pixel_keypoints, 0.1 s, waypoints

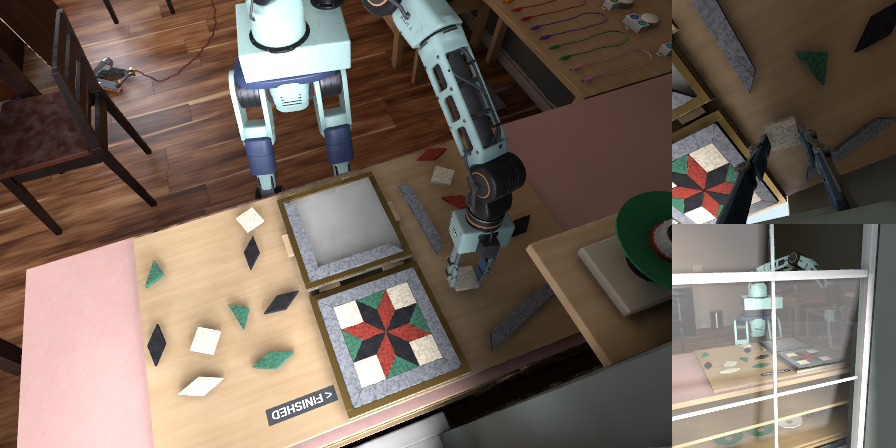R 276 107 863, 7 65 76, 99 -15 3, 48. Base. Camera 870, -4 -51 -86

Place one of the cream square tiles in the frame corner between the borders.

R614508486592566488620559488 B500500500
